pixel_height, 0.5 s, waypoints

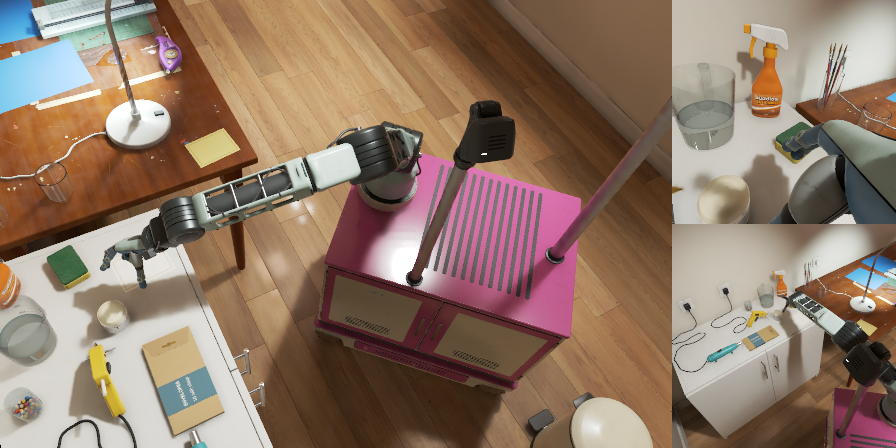R -379 1168 599, -23 85 -48, -90 0 44, 81, tips 13 -11 103, 20 89 104, 5 90 105, -8 33 56, -18 33 50. Camera 1296, 7 84 54, 100 -8 0

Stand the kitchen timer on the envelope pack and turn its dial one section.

R115312032499500500498t500504501i500496501m500495500r500500499l500500500
